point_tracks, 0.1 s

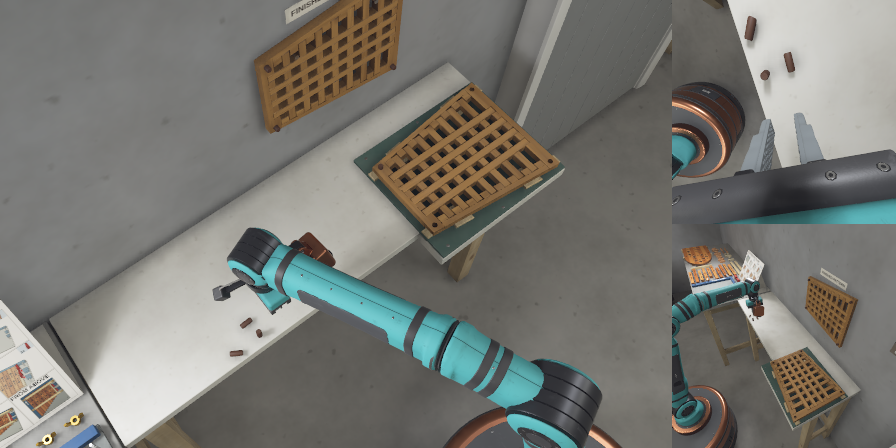R -138 158 1407, 1 45 89, -61 -70 36, 25. Camera 1419, -1 -46 -89
0: (262.1, 277.6, 1.300)
1: (274.7, 307.7, 1.399)
2: (262.2, 291.5, 1.415)

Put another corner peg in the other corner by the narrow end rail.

0: (248.2, 298.3, 1.294)
1: (261.6, 327.5, 1.393)
2: (249.2, 311.0, 1.409)
